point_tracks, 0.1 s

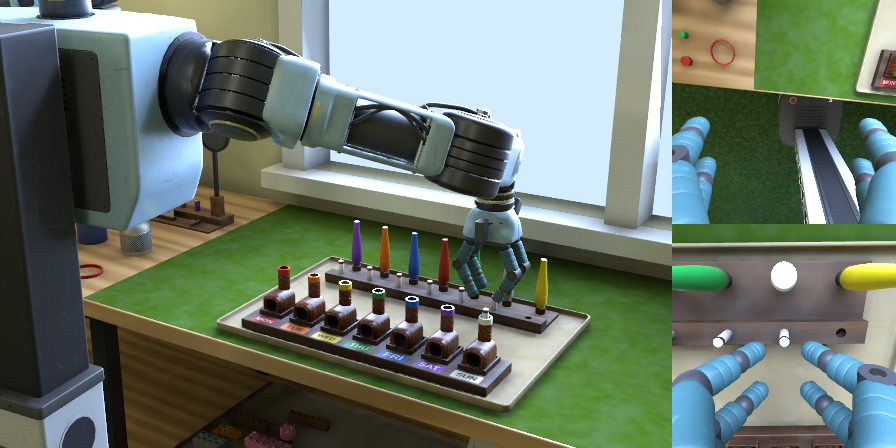R 241 99 1501, 1 95 32, 84 17 -51, 27, tips 19 -22 131, 19 21 131, -19 21 131, -19 -21 131. L -357 -154 1514, 0 94 33, 89 15 -43, 112, tips 19 66 131, 19 -66 131, -19 -66 131, -19 66 131. Base. Camera 1439, -1 -94 -33
0: (492.7, 213.5, 1.462)
1: (475.4, 283.2, 1.513)
2: (502.9, 289.3, 1.489)
3: (0.019, -0.022, 0.131)
4: (0.019, 0.021, 0.131)
5: (-0.019, 0.021, 0.131)
6: (-0.019, -0.021, 0.131)
10: (102.4, 49.4, 1.474)
11: (142.3, 130.0, 1.485)
12: (76.7, 121.4, 1.542)
13: (0.019, 0.066, 0.131)
14: (0.019, -0.066, 0.131)
15: (-0.019, -0.066, 0.131)
16: (-0.019, 0.066, 0.131)
base: (0.000, 0.000, 0.000)

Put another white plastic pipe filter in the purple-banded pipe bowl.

0: (492.4, 214.1, 1.462)
1: (475.5, 283.7, 1.514)
2: (503.1, 289.7, 1.490)
10: (102.4, 49.4, 1.474)
11: (142.3, 129.9, 1.485)
12: (76.7, 121.5, 1.542)
